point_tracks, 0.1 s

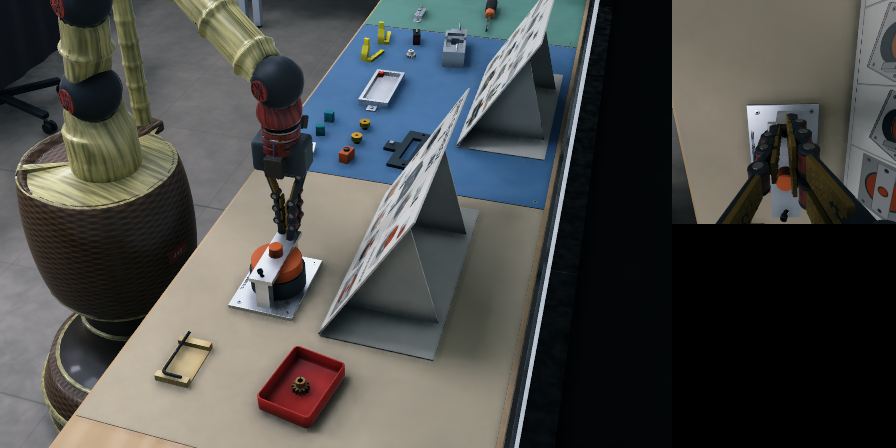R -85 0 1404, 2 79 61, 96 16 -24, 7. Base. Camera 933, -2 -80 -60
0: (282.7, 166.3, 1.331)
1: (279.6, 222.0, 1.407)
2: (293.9, 224.5, 1.401)
base: (0.000, 0.000, 0.000)

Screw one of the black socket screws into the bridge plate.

0: (282.3, 165.9, 1.331)
1: (281.6, 219.6, 1.412)
2: (291.4, 226.5, 1.395)
